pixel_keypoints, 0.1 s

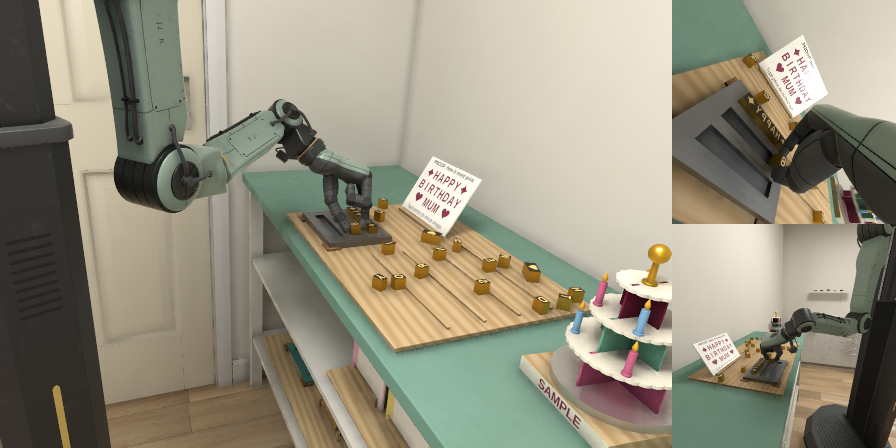R 40 -3 1082, 18 98 3, 94 -18 30, 8, tips 20 37 148, 21 73 150, 8 55 75, -13 51 68. Base. Camera 452, 6 -92 -38

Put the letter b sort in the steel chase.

R510415502513499501522497500t501509498i501491497m500500500r500499500 B500500500
